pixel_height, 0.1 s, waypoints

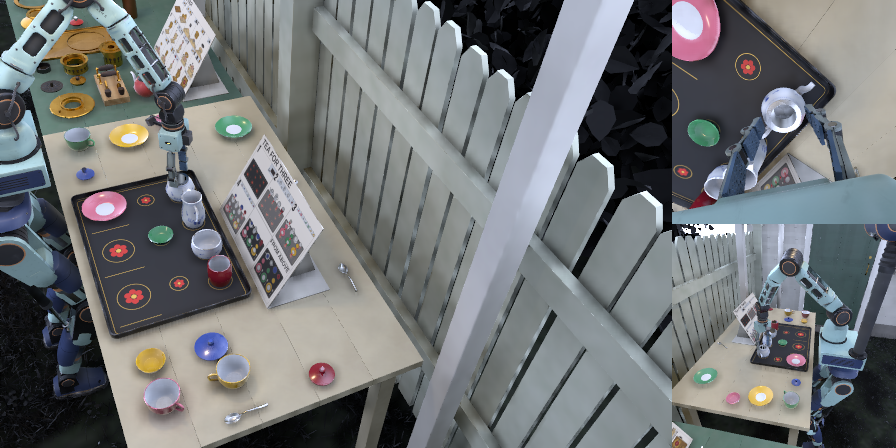R -375 1343 1533, 0 100 -1, 19 1 98, 73. Base. Camera 1443, 6 70 71, 100 -9 0

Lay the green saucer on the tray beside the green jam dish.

R179167115501500500500 B500500500
